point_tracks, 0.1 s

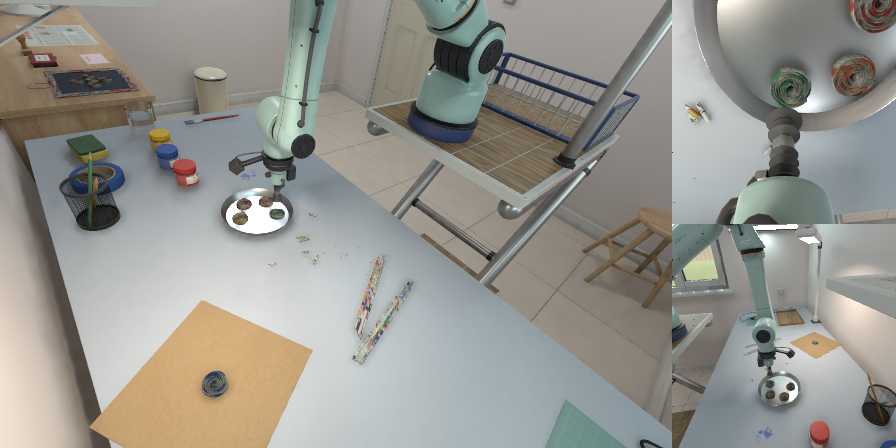R -144 -60 773, -14 74 65, -63 -58 52, 40. Camera 1292, 14 -74 -66
0: (276.9, 154.6, 0.694)
1: (282.6, 205.1, 0.757)
2: (269.3, 191.8, 0.788)

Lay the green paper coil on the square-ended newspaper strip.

0: (277.6, 154.1, 0.701)
1: (283.2, 204.1, 0.764)
2: (270.0, 190.9, 0.795)
